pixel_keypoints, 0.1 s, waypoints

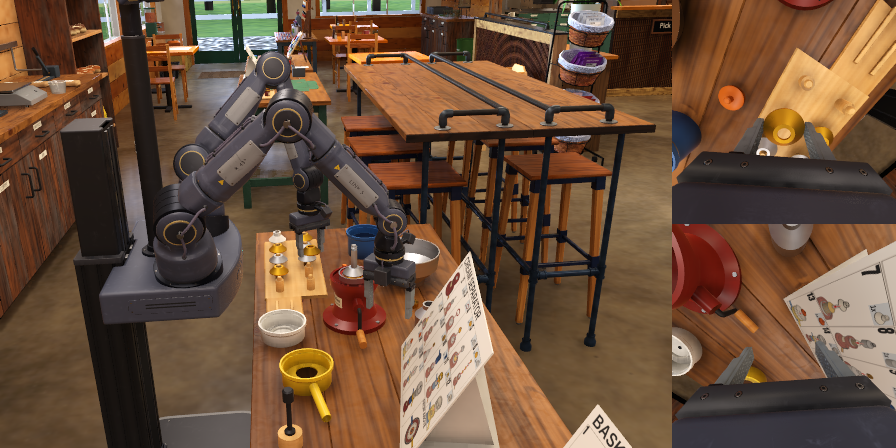R 122 193 1463, 2 93 37, 86 17 -48, 89. L -75 77 1873, 2 93 37, -85 21 -48, 57. Base. Camera 1602, -2 -93 -37

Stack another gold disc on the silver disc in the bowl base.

R552554500 L487458441478523443498515442 B500499500
